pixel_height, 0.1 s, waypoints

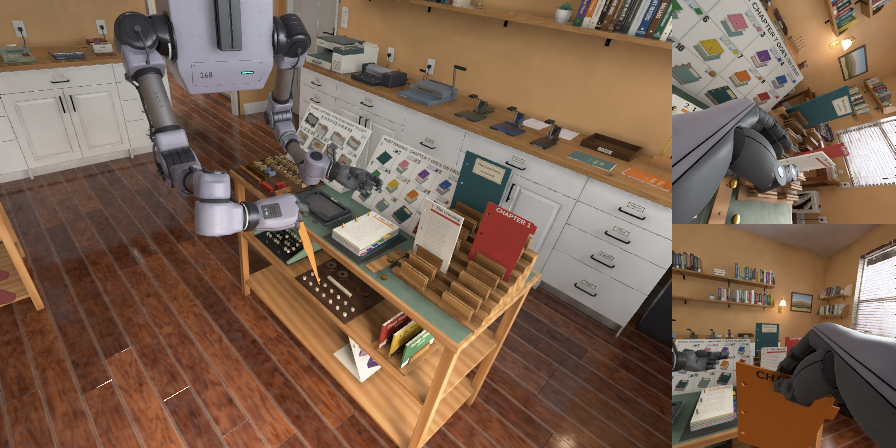R -54 527 806, 36 66 66, 86 -50 2, 0, tips 15 42 123, 21 52 125, 5 52 125, -12 43 56, -28 40 51. L 182 606 1137, 65 -2 -76, -72 -35 -60, 21, tips 15 -29 124, 22 -65 125, 5 -65 125, -11 -40 66, -27 -38 59. Base. Camera 867, 5 56 82, 100 -8 0

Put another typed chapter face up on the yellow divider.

R328207345500497496500t506533481i498480490m500484490r500500500l501498501 L369183285516512471501t500500500i500500500m500499500r500500499l500499499 B500500500
